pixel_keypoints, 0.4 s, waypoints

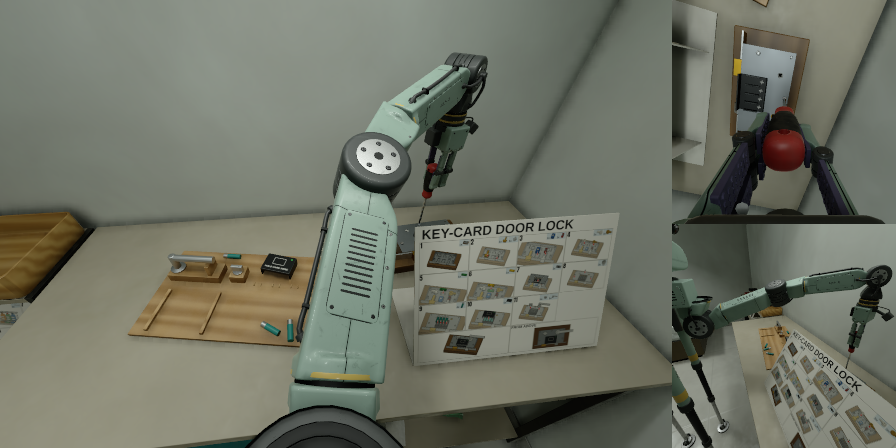R 260 -125 697, 0 75 66, -35 -62 70, 30. Base. Camera 1354, 0 -75 -66

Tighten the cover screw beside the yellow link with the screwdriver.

R608366501594437506596425496 B500500500
